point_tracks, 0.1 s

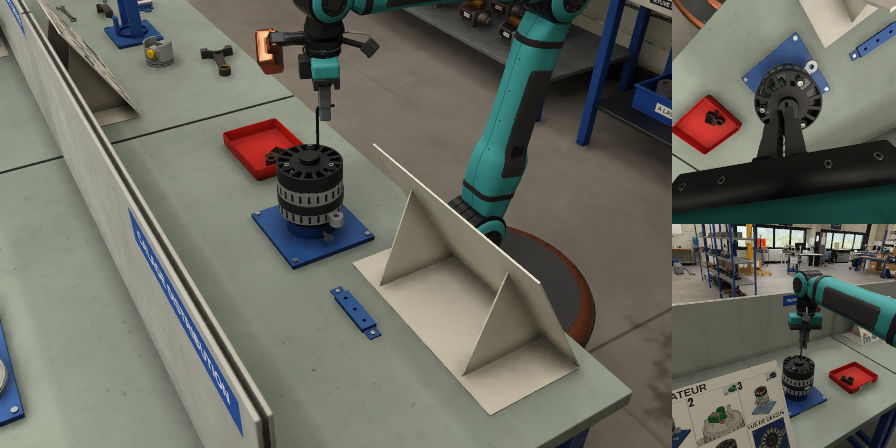R -21 -210 1283, 1 79 61, 11 61 -79, 4. Base. Camera 894, -1 -79 -61
0: (322.4, 51.3, 1.210)
1: (323.2, 108.4, 1.293)
2: (324.4, 114.6, 1.274)
base: (0.000, 0.000, 0.000)

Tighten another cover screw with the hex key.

0: (328.1, 53.8, 1.203)
1: (326.2, 112.0, 1.284)
2: (332.2, 116.2, 1.271)
